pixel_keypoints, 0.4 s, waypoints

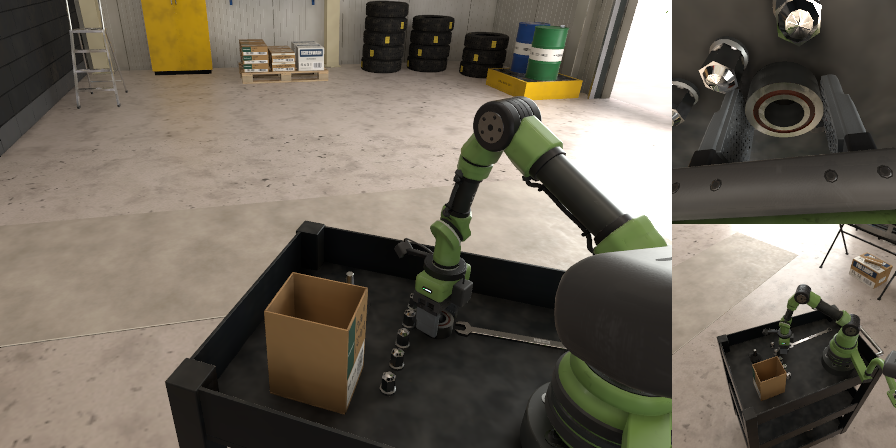R 181 167 841, -1 88 48, 69 -34 64, 56. Camera 1445, 2 -88 -48

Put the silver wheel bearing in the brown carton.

R589457373563566395598552368
